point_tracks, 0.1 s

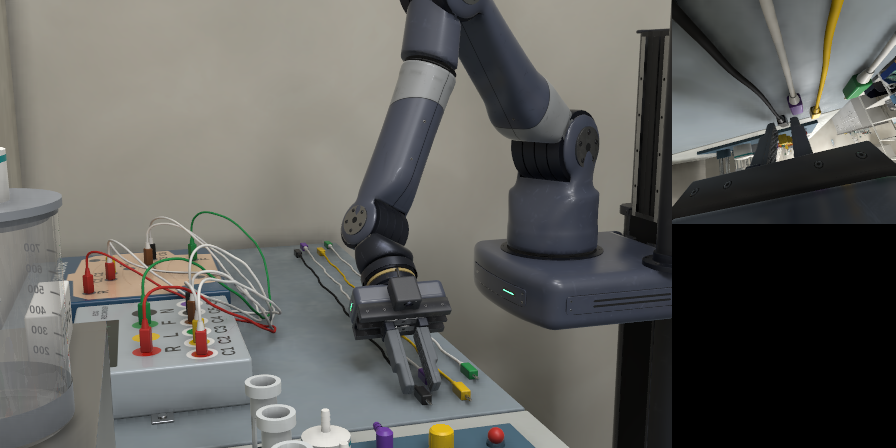R 94 175 932, 20 75 -63, 97 -6 23, 21. Base. Camera 1237, -2 -98 -20
0: (392.9, 292.7, 1.008)
1: (401.4, 380.4, 0.928)
2: (435.8, 376.5, 0.937)
base: (0.000, 0.000, 0.000)

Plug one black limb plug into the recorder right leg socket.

0: (394.4, 298.1, 1.004)
1: (402.9, 386.6, 0.924)
2: (437.4, 382.7, 0.933)
